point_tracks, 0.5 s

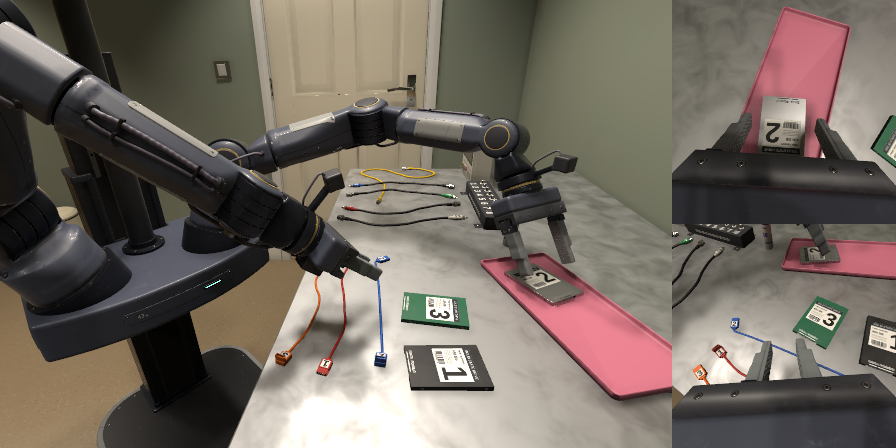R 50 69 579, 73 42 54, 41 37 -83, 30. L 353 65 601, 25 96 -14, -93 19 -31, 83. Camera 377, -5 -91 -42
0: (309.4, 235.5, 0.513)
1: (358.9, 258.5, 0.600)
2: (374.0, 273.0, 0.558)
10: (522.2, 193.9, 0.619)
11: (521.7, 268.6, 0.585)
12: (567.4, 254.8, 0.617)

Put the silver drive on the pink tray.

0: (309.3, 235.5, 0.513)
1: (358.8, 258.5, 0.600)
2: (373.9, 273.0, 0.558)
10: (524.6, 154.6, 0.598)
11: (524.2, 229.7, 0.565)
12: (571.3, 217.5, 0.597)
